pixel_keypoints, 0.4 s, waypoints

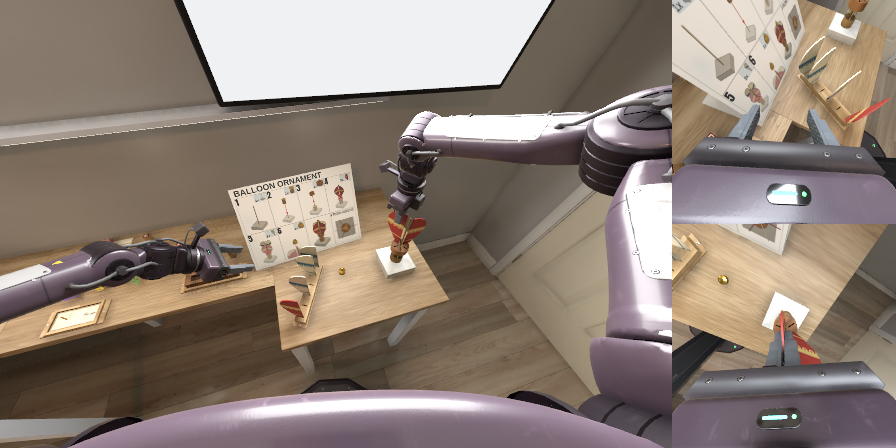R 194 -16 686, 0 65 76, 68 -56 48, 2. L -269 99 649, 57 11 81, 61 60 -51, 68. Base. Camera 737, 0 -65 -76

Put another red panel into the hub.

R571447508561494509563490503 L363551499413565500401535500 B500500500
